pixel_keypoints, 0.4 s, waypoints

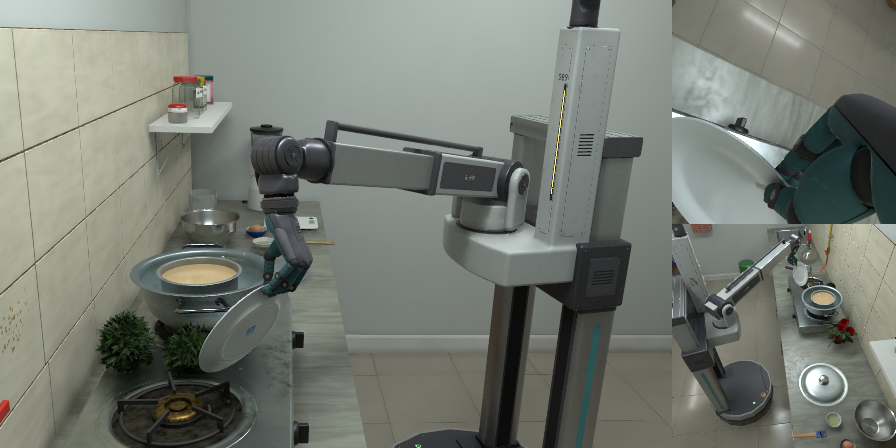R -115 111 1141, -54 82 21, 80 57 -16, 0, tips 16 43 121, 18 57 121, 8 54 122, -12 50 117, -27 54 107. Base. Camera 756, 3 -96 -28

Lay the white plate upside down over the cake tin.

R457498511431587512440594508t503536475i502480492m497487493l500500500 B500500500
